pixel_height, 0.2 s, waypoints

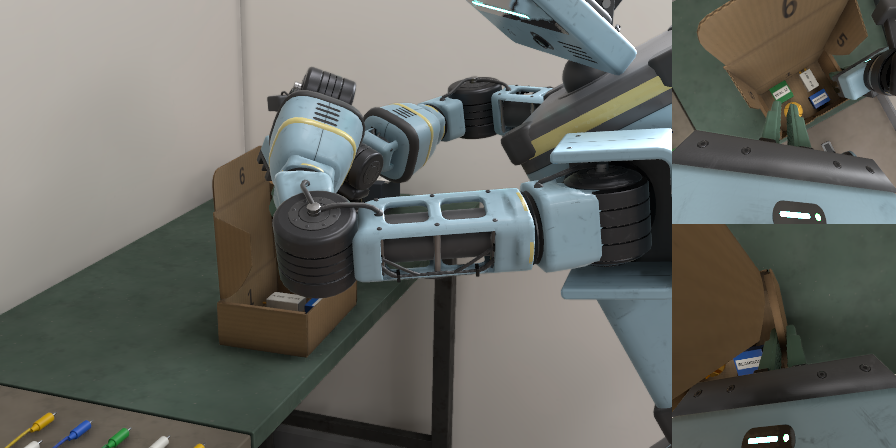R -39 630 1710, -32 94 12, 34 0 94, 9. L -84 464 1541, -32 87 38, 88 13 46, 10. Base. Camera 680, 0 30 95, 100 1 0

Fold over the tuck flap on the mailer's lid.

R315274046500500499498 L274176258486544503533 B500500500
